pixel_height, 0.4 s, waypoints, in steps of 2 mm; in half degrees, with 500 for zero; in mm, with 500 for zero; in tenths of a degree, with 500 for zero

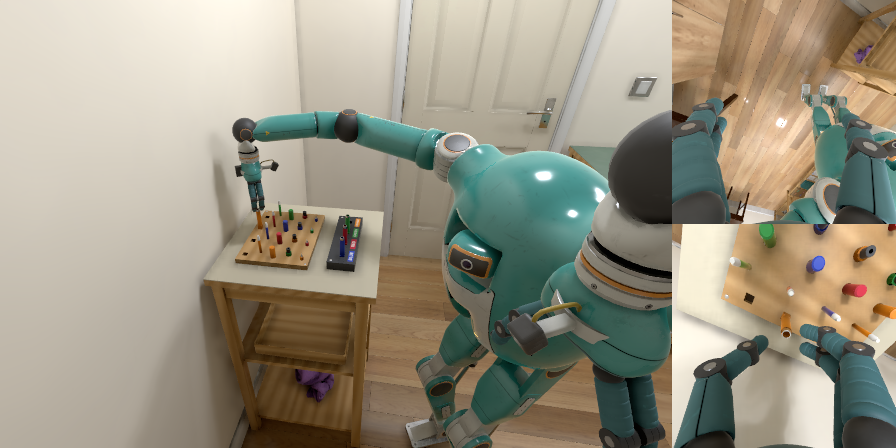R -260 561 968, 0 100 0, 36 0 -93, 35, tips 0 -26 146, 12 25 147, -12 25 147. L 203 322 186, 0 100 0, -26 0 97, 126, tips 0 75 145, 12 -74 147, -12 -74 147. Base. Camera 1525, 0 55 83, 100 1 0

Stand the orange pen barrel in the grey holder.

R256205475500500500488t500506500i500494500m500493500 L550394601 B500500500
